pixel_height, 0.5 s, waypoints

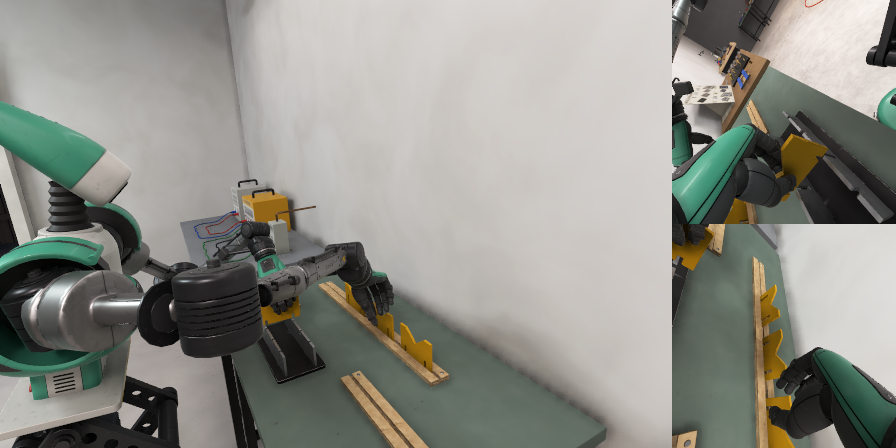R 57 428 785, 28 96 -2, 18 -3 98, 24, tips 15 27 124, 21 66 126, 4 66 125, -13 67 121, -28 68 109. L -184 445 890, 24 97 6, -25 0 97, 1, tips 16 -37 124, 22 -54 125, 4 -52 124, -13 -50 121, -28 -51 109. Base. Camera 548, -2 25 97, 100 8 0

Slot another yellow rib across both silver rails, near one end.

R393315118496546494500t500501500i500500500m500500500r500500500l500500500 L279307104500500500499t499482493i499512495m500503499r500502499 B500500500
